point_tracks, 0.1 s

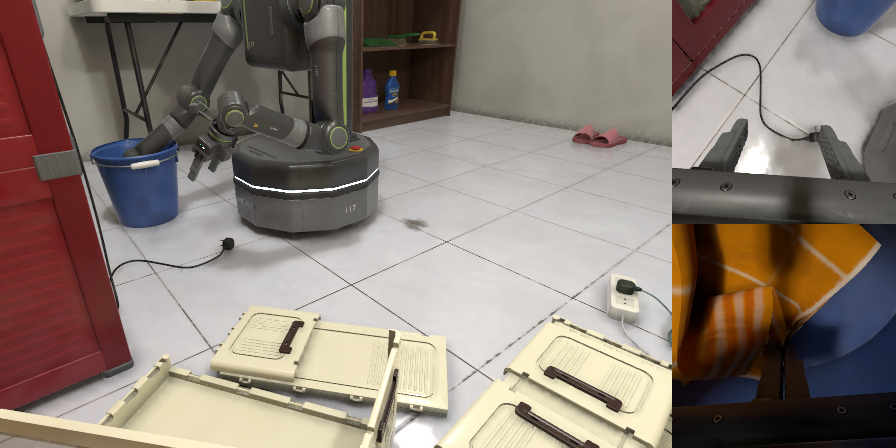R -734 -72 1604, -19 71 68, -73 36 -58, 2. L -354 -140 1125, -52 64 57, 41 -39 82, 70. Camera 634, -1 -91 -42
0: (137.7, 179.4, 1.523)
1: (144.7, 203.2, 1.610)
2: (138.9, 205.1, 1.597)
10: (218.3, 136.2, 1.057)
11: (212.9, 165.6, 1.162)
12: (190.3, 175.3, 1.088)

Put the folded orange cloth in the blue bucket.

0: (137.8, 179.2, 1.522)
1: (144.5, 203.0, 1.609)
2: (139.2, 204.8, 1.597)
10: (218.3, 136.3, 1.057)
11: (212.9, 165.6, 1.162)
12: (190.3, 175.4, 1.088)
